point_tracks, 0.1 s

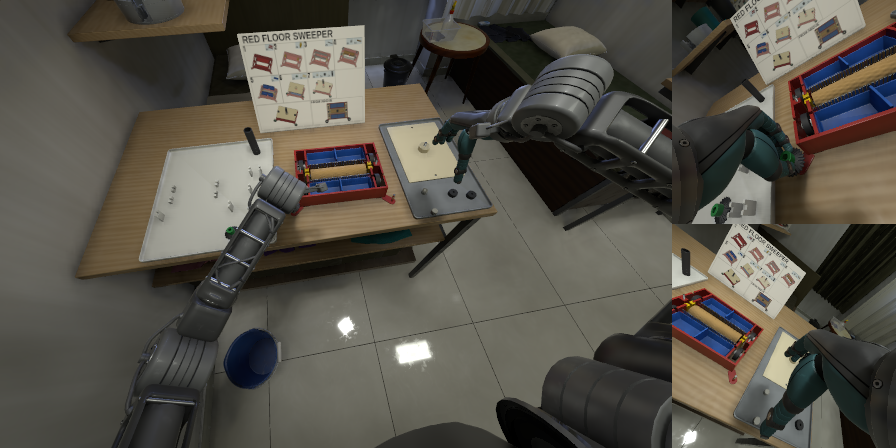R 250 -148 501, 1 48 87, -14 -87 48, 96, tips 15 -12 123, 21 106 124, 4 106 125, -13 107 122. L -132 -63 655, 0 47 88, 40 81 -43, 12, tips 15 -33 125, 24 -59 125, 6 -59 126, -10 -43 56. Base. Head -25 61. Camera 1446, 0 -48 -88
0: (476.2, 106.5, 0.396)
1: (457.3, 176.8, 0.473)
2: (437.7, 139.1, 0.529)
3: (0.015, -0.012, 0.123)
4: (0.021, 0.106, 0.124)
5: (0.004, 0.106, 0.125)
6: (-0.013, 0.107, 0.122)
10: (281.1, 174.3, 0.549)
11: (291.7, 205.7, 0.648)
12: (288.3, 197.4, 0.662)
13: (0.015, -0.033, 0.125)
14: (0.024, -0.059, 0.125)
15: (0.006, -0.059, 0.126)
16: (-0.010, -0.043, 0.056)
base: (0.000, 0.000, 0.000)
head: (-0.434, 1.071)

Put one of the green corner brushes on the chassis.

0: (476.0, 106.4, 0.396)
1: (457.1, 176.7, 0.473)
2: (437.6, 139.0, 0.529)
10: (281.5, 175.3, 0.553)
11: (291.3, 204.9, 0.654)
12: (289.2, 199.6, 0.663)
13: (0.016, -0.042, 0.122)
14: (0.023, -0.055, 0.124)
15: (0.006, -0.055, 0.124)
head: (-0.432, 1.071)
